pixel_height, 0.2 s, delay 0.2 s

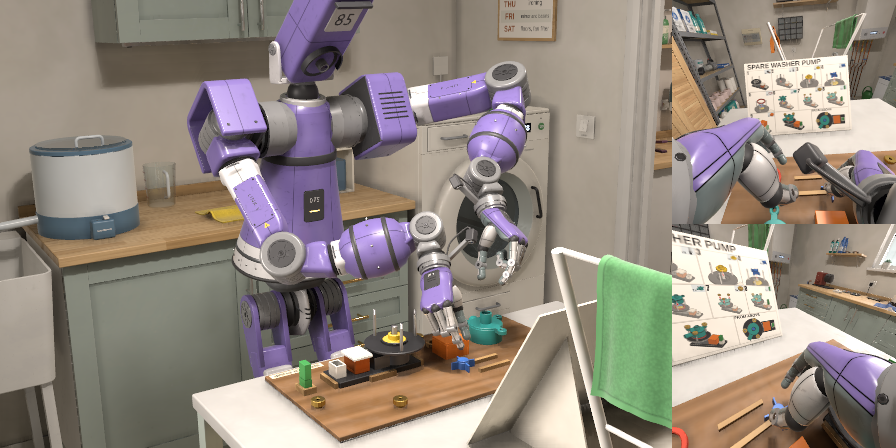R 220 592 1466, 39 91 -16, -37 0 -93, 19, tips 15 23 124, 15 70 125, 7 43 74, -10 40 66. L 291 498 1548, -33 88 -33, -71 0 70, 19, tips 15 -23 124, 15 -70 125, 6 -44 74, -10 -40 66. Base. Camera 665, -1 24 97, 100 3 0

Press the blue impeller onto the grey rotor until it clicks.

R461346055500500499499t500500500i500500500m499500500r500500499 L492275167500500500499t500500501i500500500m500500500r500500500
